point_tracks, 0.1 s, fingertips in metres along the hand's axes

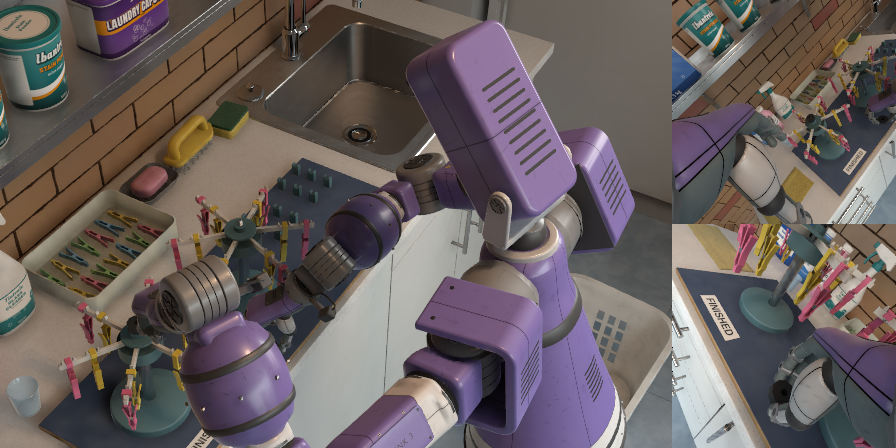R -118 218 1830, -1 73 68, -100 0 -1, 25, tips 15 27 124, 24 66 125, 6 67 125, -10 41 58. L -205 157 1340, -1 73 68, 62 54 -57, 90, tips 15 6 124, 23 -99 125, 6 -99 125, -10 -40 66. Base. Camera 1477, 1 -73 -68
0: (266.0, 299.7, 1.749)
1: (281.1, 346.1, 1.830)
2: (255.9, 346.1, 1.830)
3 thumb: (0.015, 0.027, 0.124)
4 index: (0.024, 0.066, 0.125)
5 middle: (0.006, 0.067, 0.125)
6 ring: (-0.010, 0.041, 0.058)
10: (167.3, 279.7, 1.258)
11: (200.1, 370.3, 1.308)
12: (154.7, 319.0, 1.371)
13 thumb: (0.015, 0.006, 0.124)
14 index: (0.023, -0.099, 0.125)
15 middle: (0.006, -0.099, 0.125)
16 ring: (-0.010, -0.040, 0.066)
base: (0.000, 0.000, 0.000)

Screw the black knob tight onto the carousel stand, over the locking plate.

0: (266.0, 299.3, 1.748)
1: (277.0, 345.8, 1.830)
2: (260.2, 345.8, 1.829)
3 thumb: (0.017, 0.043, 0.119)
4 index: (0.023, 0.058, 0.123)
5 middle: (0.006, 0.058, 0.122)
6 ring: (-0.010, 0.042, 0.056)
10: (167.5, 279.6, 1.258)
11: (200.3, 370.3, 1.308)
12: (154.8, 318.8, 1.371)
14 index: (0.024, -0.099, 0.126)
15 middle: (0.006, -0.100, 0.126)
16 ring: (-0.010, -0.041, 0.066)
